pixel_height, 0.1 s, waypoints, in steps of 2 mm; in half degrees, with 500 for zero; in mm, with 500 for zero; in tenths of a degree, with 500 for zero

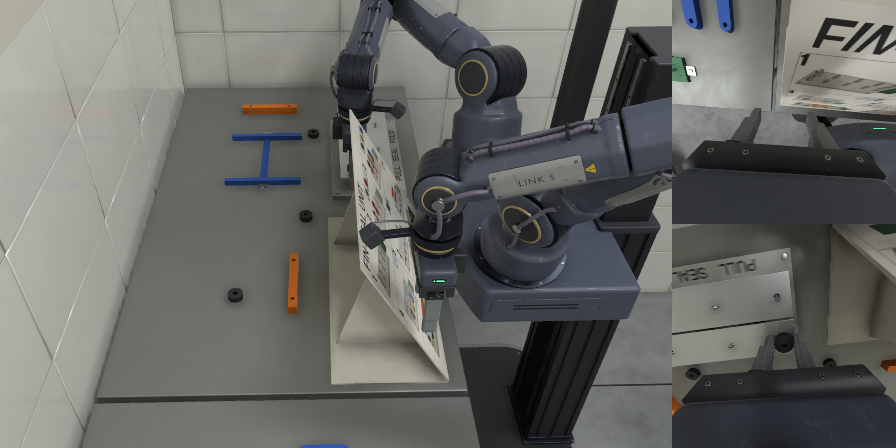R 41 825 1149, 0 100 0, -3 0 -100, 27. L 134 716 653, 0 100 0, -3 0 100, 65. Base. Camera 1759, 0 65 76, 100 0 0

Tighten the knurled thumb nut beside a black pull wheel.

R353165467500549500473 L425303522 B500500500
